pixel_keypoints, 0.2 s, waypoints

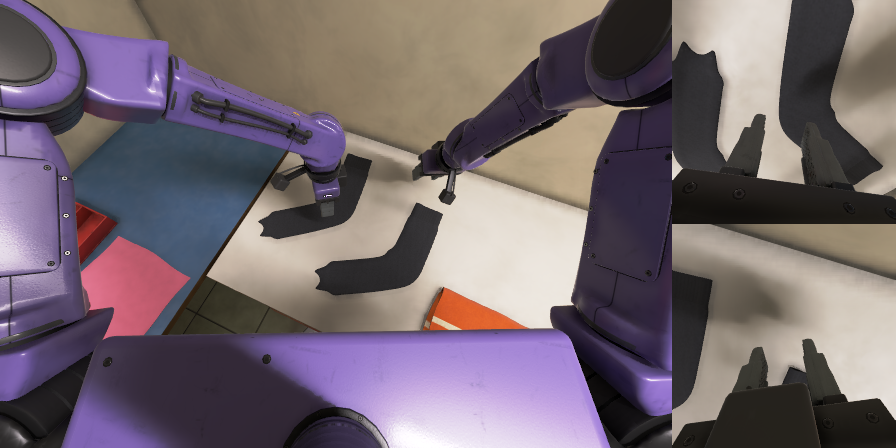R 235 -131 716, -9 8 99, 99 -5 9, 40. L -25 -50 641, 0 44 90, -19 -88 43, 40. Base. Camera 1460, 0 -44 -90

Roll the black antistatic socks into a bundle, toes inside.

R595396516568412518590416511 L486421499 B500500500
